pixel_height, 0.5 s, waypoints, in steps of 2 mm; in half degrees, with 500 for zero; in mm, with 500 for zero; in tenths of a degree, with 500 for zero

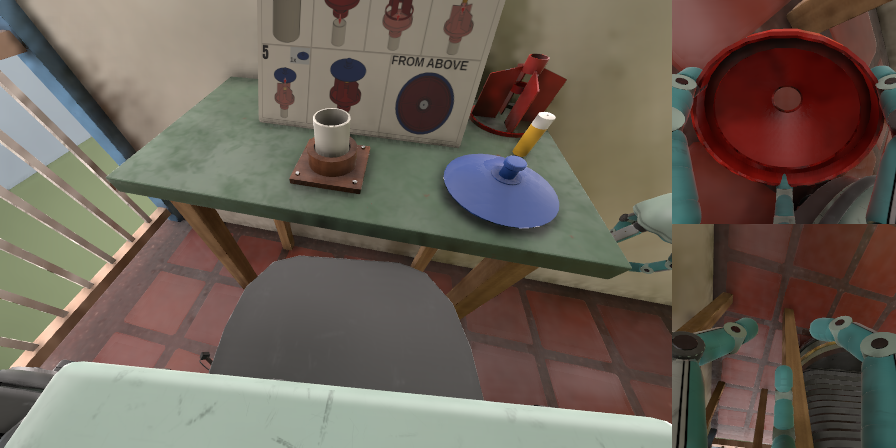R 572 413 243, 0 100 0, -46 0 -89, 51, tips 0 -34 147, 29 17 146, -29 16 146. L -341 971 149, 23 66 72, 20 -75 62, 142, tips 0 80 146, 66 -38 147, -70 -40 146. Base. Camera 1067, 0 79 61, 100 0 0

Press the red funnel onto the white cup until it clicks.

R683213388500500500501t500499499i500500500m500500500 L233344109500500500485t499467505i454525501m546531504 B500500500
